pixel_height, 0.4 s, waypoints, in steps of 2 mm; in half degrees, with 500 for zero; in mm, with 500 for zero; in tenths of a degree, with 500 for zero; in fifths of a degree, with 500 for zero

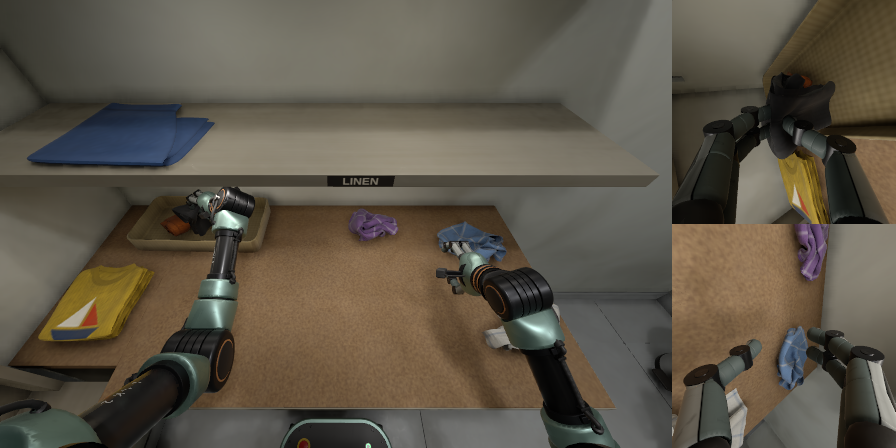R 289 544 355, 0 71 71, 0 -71 71, 50, tips 0 -34 145, 12 33 147, -12 33 146. L -402 529 534, -71 53 46, 44 85 -29, 5, tips 0 6 143, 12 -17 147, -12 -16 147. Base. Head 0 48. Camera 1487, 0 74 67, 100 0 0

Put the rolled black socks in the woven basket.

R449262471500500500499t500500500i500500500m500500500 L203196476501501501495t500480488i500520491m500520491 B500500500
